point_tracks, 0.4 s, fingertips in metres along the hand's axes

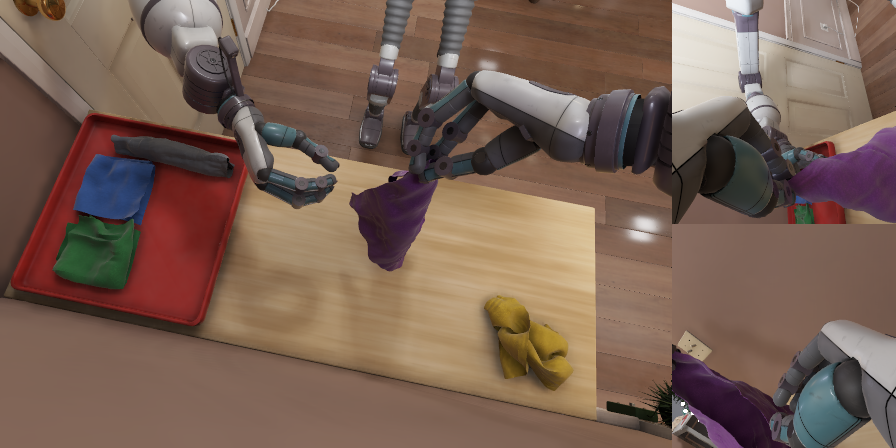R -15 -84 600, 96 23 16, -18 94 -29, 9, tips 22 46 151, 30 73 153, 6 77 153. L 113 -71 446, -62 43 65, 36 90 -25, 0, tips 20 -51 154, 31 -63 155, 7 -61 153. Base. Camera 765, 3 -29 -96
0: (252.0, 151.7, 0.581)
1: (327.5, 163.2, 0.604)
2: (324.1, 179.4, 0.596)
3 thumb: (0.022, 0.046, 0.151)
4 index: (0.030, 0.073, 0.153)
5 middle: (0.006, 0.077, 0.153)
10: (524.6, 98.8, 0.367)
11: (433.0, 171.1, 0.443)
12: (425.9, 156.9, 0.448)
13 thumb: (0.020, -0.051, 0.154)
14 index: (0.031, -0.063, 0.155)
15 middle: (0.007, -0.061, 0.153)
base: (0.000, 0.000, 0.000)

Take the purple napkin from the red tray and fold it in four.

0: (275.0, 134.7, 0.578)
1: (350.1, 150.4, 0.599)
2: (344.1, 170.9, 0.588)
3 thumb: (0.022, 0.038, 0.154)
4 index: (0.030, 0.078, 0.155)
5 middle: (0.006, 0.078, 0.155)
10: (524.8, 98.8, 0.367)
11: (433.1, 171.3, 0.443)
12: (426.0, 157.0, 0.448)
13 thumb: (0.026, -0.089, 0.136)
14 index: (0.028, -0.037, 0.143)
15 middle: (0.006, -0.051, 0.148)
